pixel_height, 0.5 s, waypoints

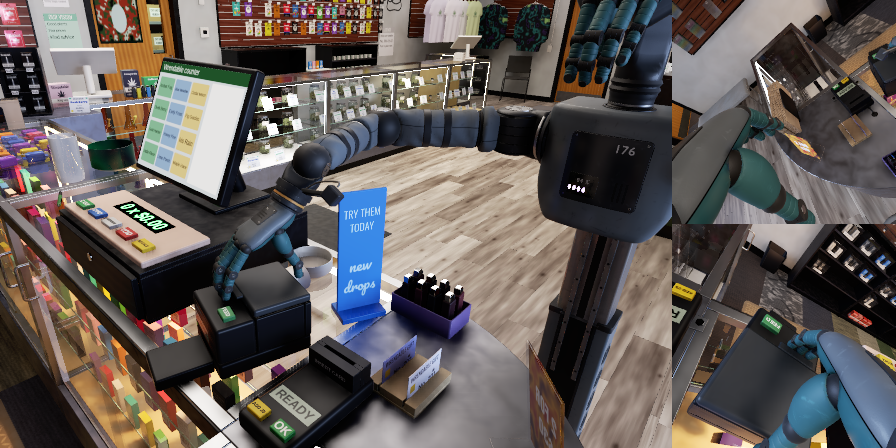R -117 413 650, 1 100 -3, -86 -1 -51, 96, tips 15 -20 119, 21 113 120, 4 114 121, -13 114 117, -28 111 97. L 323 55 597, 0 100 0, 69 0 73, 96, tips 15 12 123, 21 -106 124, 4 -106 125, -13 -107 122, -28 -104 102. Camera 517, 1 42 91, 100 -2 0

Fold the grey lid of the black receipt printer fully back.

R262284102501500499499t500511505i500491505m500495502r500490504l500492505 L590069461
